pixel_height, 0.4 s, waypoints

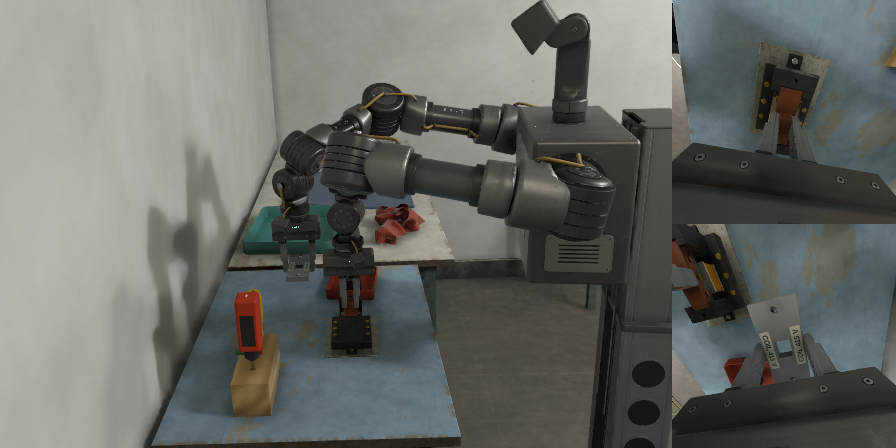R -117 616 1476, 0 100 0, -100 0 2, 53. L 1 661 1364, 0 100 0, -100 0 1, 15. Base. Camera 749, -2 33 94, 100 5 0

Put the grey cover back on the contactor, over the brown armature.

R298265134500500500490 L349301088500500500521 B500500500
